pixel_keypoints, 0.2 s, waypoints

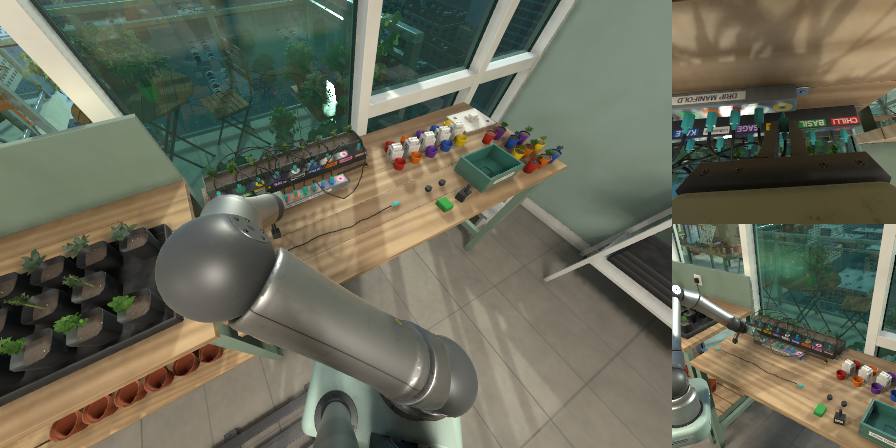R -245 -75 770, -34 -16 92, -88 39 -26, 13. Base. Head 11 56. Camera 664, 0 -56 -83

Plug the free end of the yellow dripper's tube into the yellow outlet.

R430470505431464502426468506 E501500
